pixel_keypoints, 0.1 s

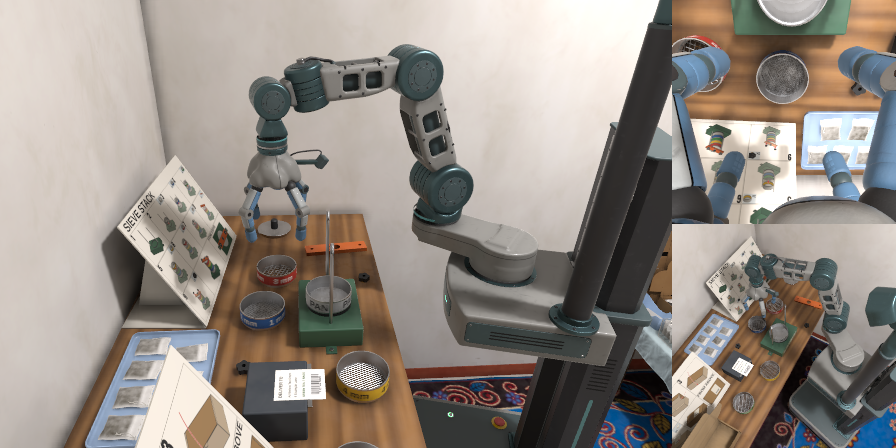R -125 -4 1000, -1 88 47, -65 36 -67, 118, tips 0 -68 157, 69 0 158, 0 68 158, -69 0 158. Base. Camera 1529, 2 -88 -47

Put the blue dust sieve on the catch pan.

R425457529450515524405550530t500500500i500500500m500500500r500500500 B500500500
